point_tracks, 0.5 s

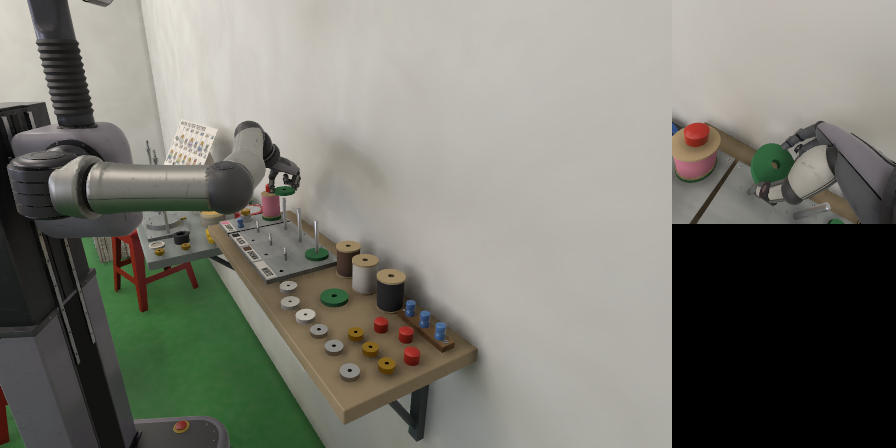R -139 -97 1112, -12 75 65, 93 -14 34, 34, tips 14 6 104, 13 68 105, 5 38 52, -9 36 47. Base. Camera 462, -1 -93 -38
0: (286.1, 149.4, 1.035)
1: (274.4, 188.7, 1.103)
2: (293.6, 186.4, 1.122)
3: (0.014, 0.006, 0.104)
4: (0.013, 0.068, 0.105)
5: (0.005, 0.038, 0.052)
6: (-0.009, 0.036, 0.047)
base: (0.000, 0.000, 0.000)

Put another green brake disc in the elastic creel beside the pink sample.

0: (286.0, 152.6, 1.039)
1: (277.1, 191.2, 1.110)
2: (290.8, 189.5, 1.123)
3: (0.015, 0.025, 0.102)
4: (0.015, 0.051, 0.102)
